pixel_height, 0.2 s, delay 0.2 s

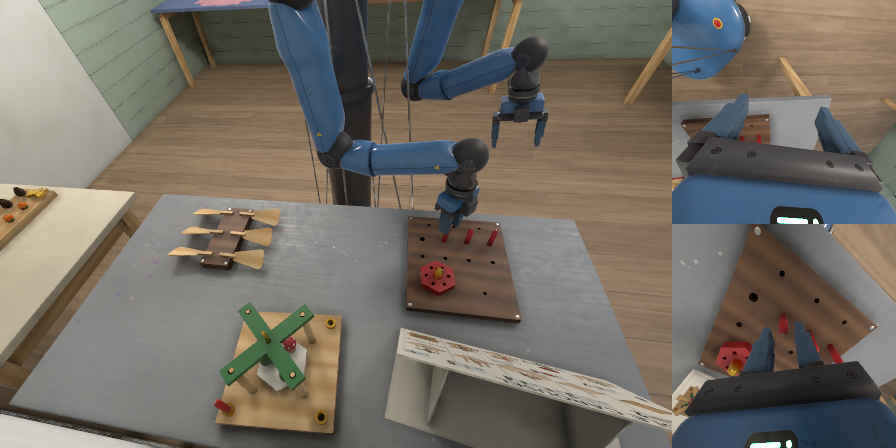R 250 651 538, 0 100 0, 81 0 58, 31. L 459 548 744, 15 98 -13, 94 -18 -30, 94. Base. Camera 721, -6 76 65, 100 8 0

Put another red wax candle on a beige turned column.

R448225064500500500500 L514140173 B500500500
